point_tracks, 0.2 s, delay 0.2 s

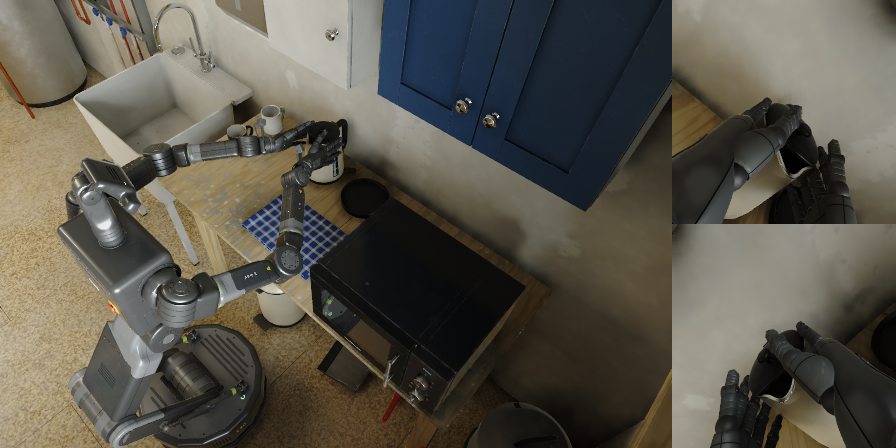R -88 -292 1744, -29 -64 71, 95 -13 27, 48, tips 68 87 87, 34 146 93, 6 154 102, -24 148 93, -50 124 82. L -86 -283 1738, 95 32 -1, -24 68 -69, 49, tips 69 -87 86, 34 -146 93, 5 -157 98, -22 -147 95, -49 -124 82. Camera 2261, 0 -61 -80
0: (319.1, 159.3, 1.659)
1: (300.9, 141.8, 1.735)
2: (319.3, 140.1, 1.753)
3: (0.068, 0.087, 0.087)
4: (0.034, 0.146, 0.093)
5: (0.006, 0.154, 0.102)
6: (-0.024, 0.148, 0.093)
7: (-0.050, 0.124, 0.082)
10: (278.8, 132.4, 1.738)
11: (308.1, 148.9, 1.714)
12: (313.4, 137.7, 1.761)
13: (0.069, -0.087, 0.086)
14: (0.034, -0.146, 0.093)
15: (0.005, -0.157, 0.098)
16: (-0.022, -0.147, 0.095)
17: (-0.049, -0.124, 0.082)

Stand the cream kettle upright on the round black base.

0: (319.9, 163.1, 1.674)
1: (301.4, 145.7, 1.750)
2: (319.8, 143.9, 1.769)
3: (0.069, 0.087, 0.087)
4: (0.034, 0.147, 0.092)
5: (0.005, 0.157, 0.098)
6: (-0.023, 0.148, 0.093)
7: (-0.050, 0.124, 0.081)
10: (278.4, 135.6, 1.756)
11: (307.1, 152.2, 1.729)
12: (312.7, 141.2, 1.776)
16: (-0.019, -0.140, 0.103)
17: (-0.050, -0.124, 0.082)
